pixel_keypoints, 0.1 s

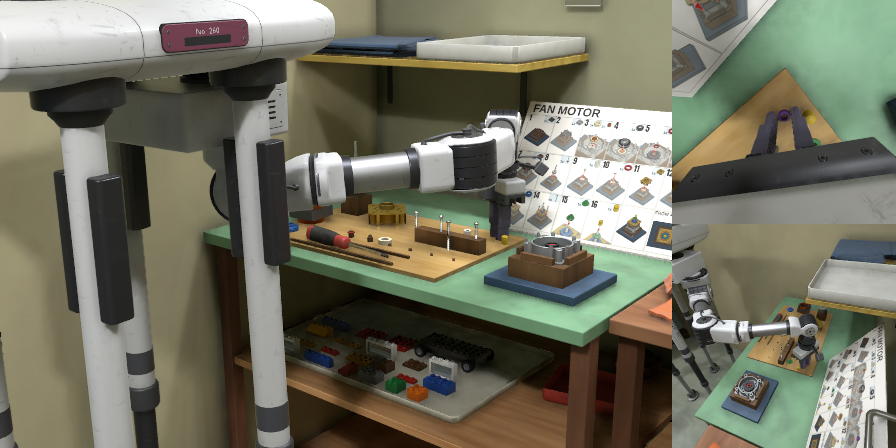R 339 18 1788, 1 96 26, 36 24 -90, 21. Base. Camera 1309, -2 -96 -27

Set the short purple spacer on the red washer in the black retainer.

R663427500659510495663513505 B500500500
